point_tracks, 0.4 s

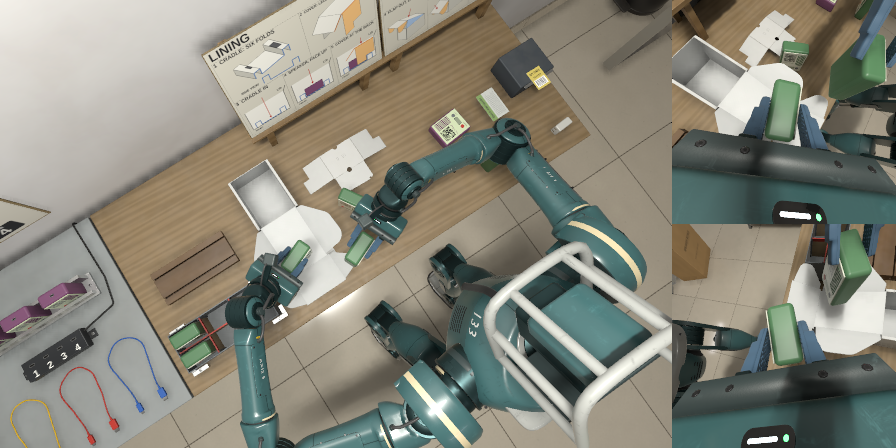R 57 53 1021, -38 67 64, -83 -55 8, 37. L -96 79 1032, 39 -45 81, 83 56 -9, 37. Base. Camera 1267, 0 -14 -99
0: (383.1, 210.4, 0.944)
1: (370.1, 252.9, 1.018)
2: (349.4, 239.1, 1.023)
10: (267.4, 285.8, 0.935)
11: (303.8, 263.8, 1.029)
12: (283.7, 249.9, 1.034)
base: (0.000, 0.000, 0.000)

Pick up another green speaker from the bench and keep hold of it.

0: (383.7, 210.2, 0.943)
1: (363.9, 248.3, 1.019)
2: (356.5, 243.4, 1.021)
10: (267.7, 286.0, 0.934)
11: (297.7, 259.5, 1.030)
12: (290.3, 254.4, 1.031)
base: (0.001, 0.063, -0.054)
